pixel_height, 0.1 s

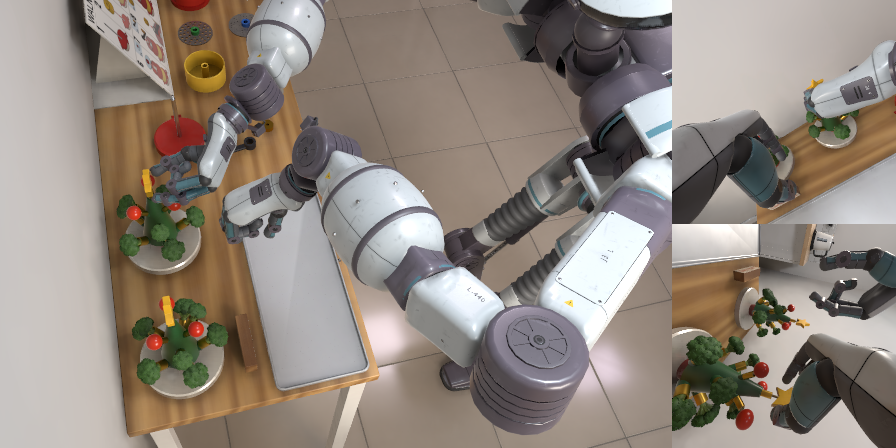R -248 1061 739, -91 36 -19, 19 -4 -98, 24, tips 21 27 153, 22 89 155, 9 53 86. L -67 1044 627, 0 100 0, 96 0 27, 21, tips 21 -29 153, 23 -87 154, 9 -54 93. Base. Camera 1279, 7 85 53, 100 -8 0

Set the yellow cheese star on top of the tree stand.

R170177219504504481502t500499500i500501500m499502506 L252232235500500500501t500500500i500500500m500500500 B500500500
